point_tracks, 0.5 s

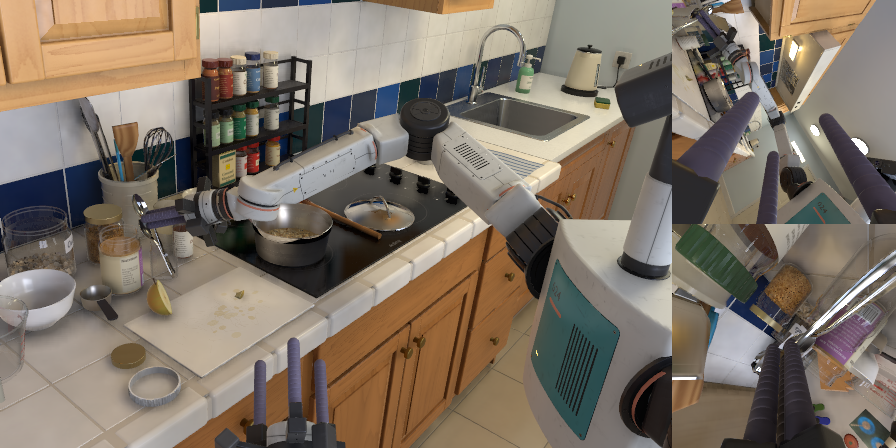R -382 -10 1267, -95 17 26, 26 90 36, 8. L -63 192 867, -6 -82 57, 12 -58 -81, 82. Camera 1618, 8 -89 -44
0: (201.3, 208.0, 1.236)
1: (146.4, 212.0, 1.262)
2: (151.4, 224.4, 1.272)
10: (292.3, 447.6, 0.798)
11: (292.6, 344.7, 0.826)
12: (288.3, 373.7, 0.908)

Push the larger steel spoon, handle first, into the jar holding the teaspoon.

0: (197.2, 204.9, 1.234)
1: (144.4, 214.6, 1.265)
2: (148.6, 223.2, 1.271)
